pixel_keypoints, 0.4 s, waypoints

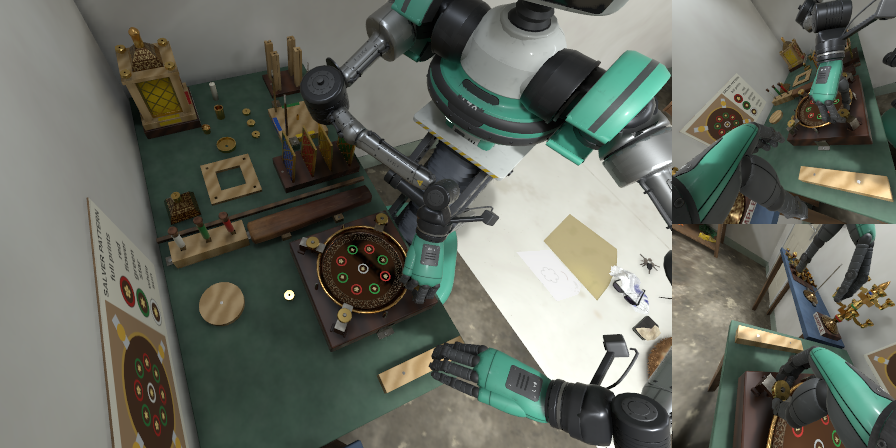R 185 131 757, -7 48 87, -13 86 -49, 22, tips 14 29 124, 24 66 125, 6 67 124, -10 40 63, -21 40 57. L 219 243 570, -23 41 88, 83 56 -5, 92, tips 15 7 124, 21 -100 126, 4 -101 125, -12 -101 122, -28 -100 105. Base. Camera 805, 8 -50 -86

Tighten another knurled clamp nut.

R600556499583580494581596504t504523492i498486496m500491497r500500496l500501497 L679712500656744500603688500t500500500i500499499m500500500r500500500l500500500 B500500500
